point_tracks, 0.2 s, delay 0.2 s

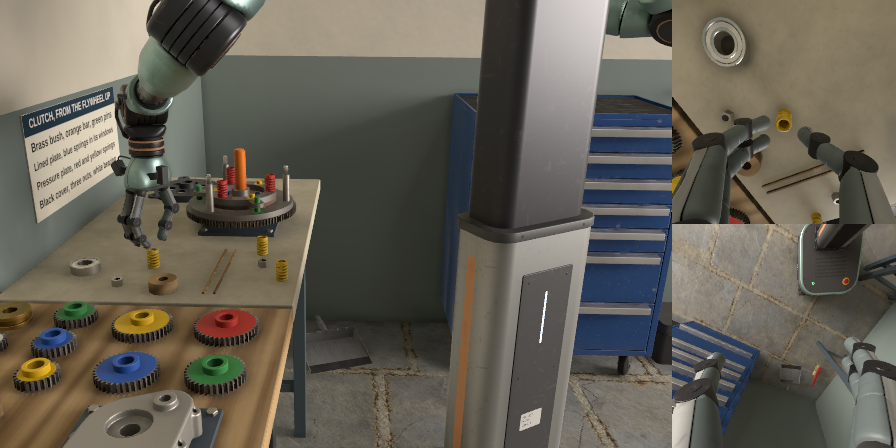R 404 -258 1463, -1 95 33, -88 15 -45, 126, tips 0 -75 146, 12 74 147, -12 74 147. L -331 21 1141, -3 96 29, 52 -24 82, 29, tips 0 24 145, 12 -23 146, -12 -23 146. Base. Camera 455, 1 -95 -32
0: (514.9, 57.8, 1.424)
1: (533.2, 109.1, 1.496)
2: (485.1, 113.5, 1.431)
3: (0.000, -0.075, 0.146)
4: (0.012, 0.074, 0.147)
5: (-0.012, 0.074, 0.147)
10: (147.0, 169.5, 1.106)
11: (161.4, 231.3, 1.161)
12: (140.5, 238.3, 1.121)
13: (0.000, 0.024, 0.145)
14: (0.012, -0.023, 0.146)
15: (-0.012, -0.023, 0.146)
base: (0.000, 0.000, 0.000)

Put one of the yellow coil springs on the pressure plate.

0: (514.9, 57.8, 1.424)
1: (533.3, 109.1, 1.496)
2: (485.2, 113.5, 1.431)
10: (147.8, 180.2, 1.114)
11: (162.0, 241.2, 1.169)
12: (141.4, 248.3, 1.129)
